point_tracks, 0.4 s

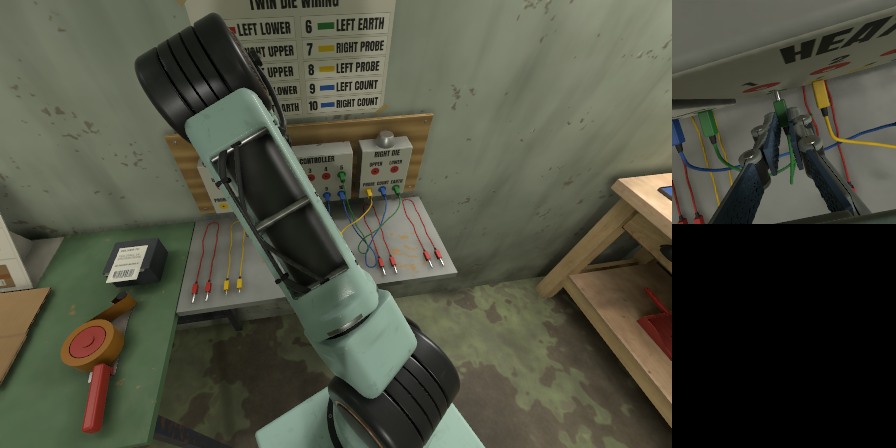R -159 -61 878, -6 44 89, 99 -10 12, 12. Camera 749, 0 -67 -74
0: (276.6, 179.2, 0.771)
1: (276.0, 203.1, 0.877)
2: (286.8, 202.0, 0.880)

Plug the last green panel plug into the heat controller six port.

0: (276.7, 176.8, 0.779)
1: (277.9, 199.8, 0.886)
2: (284.7, 199.1, 0.888)
